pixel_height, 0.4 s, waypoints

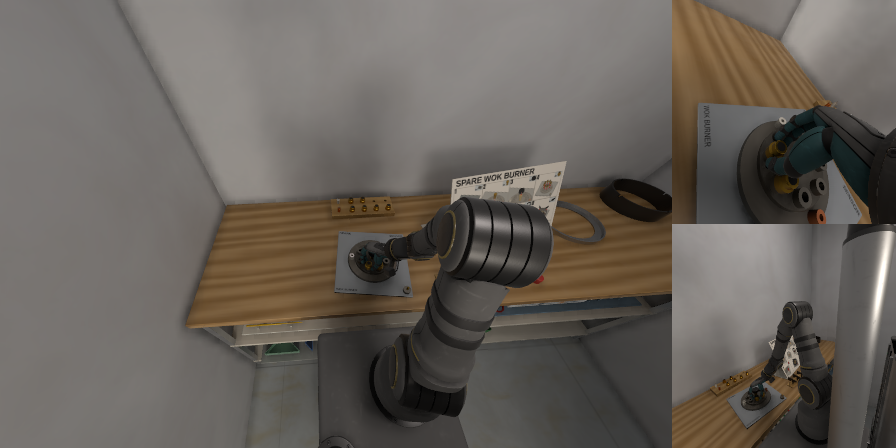R 107 640 373, -15 98 -11, -62 -1 78, 25, tips 12 20 105, 20 58 105, 5 58 105. Base. Camera 694, 0 76 65, 100 0 0

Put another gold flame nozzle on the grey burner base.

R367247100500522500500t500500500i500500500m500500500 B500500500
